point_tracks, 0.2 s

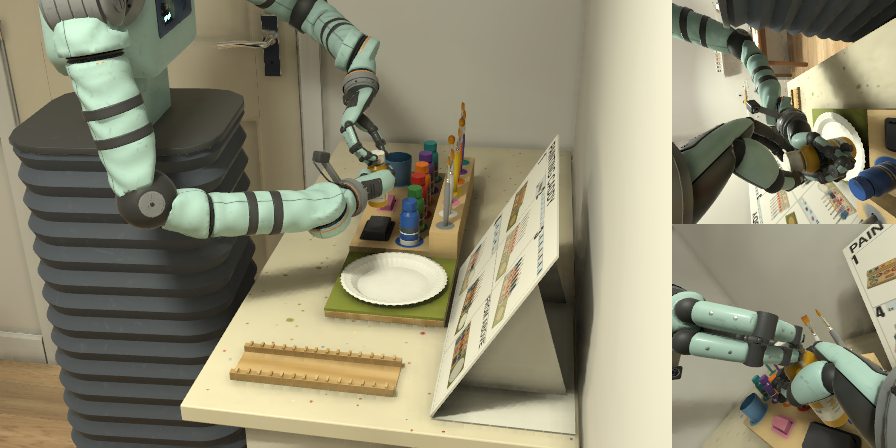R 70 -100 1619, -4 -34 94, 100 -7 2, 0, tips 12 42 100, 18 40 102, 4 29 97. L 69 -121 1559, 55 83 -5, 61 -36 70, 23, tips 13 -20 105, 20 -56 106, 5 -56 106. Base. Camera 780, -3 -90 -44
0: (379.7, 187.5, 1.506)
1: (368.4, 167.9, 1.618)
2: (379.5, 167.1, 1.619)
3: (0.012, 0.042, 0.100)
4: (0.018, 0.040, 0.102)
5: (0.004, 0.029, 0.097)
10: (336.7, 96.1, 1.565)
11: (381.8, 149.4, 1.574)
12: (367.5, 157.0, 1.544)
13: (0.013, -0.020, 0.105)
14: (0.020, -0.056, 0.106)
15: (0.005, -0.056, 0.106)
base: (0.000, 0.000, 0.000)

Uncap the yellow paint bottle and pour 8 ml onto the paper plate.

0: (379.8, 187.3, 1.506)
1: (368.5, 167.8, 1.618)
2: (379.6, 167.1, 1.619)
3: (0.024, 0.064, 0.087)
4: (0.016, 0.016, 0.086)
5: (0.005, 0.022, 0.091)
10: (336.7, 96.1, 1.565)
11: (379.4, 150.7, 1.569)
12: (370.0, 155.7, 1.549)
13: (0.013, -0.022, 0.104)
14: (0.020, -0.053, 0.106)
15: (0.005, -0.051, 0.106)
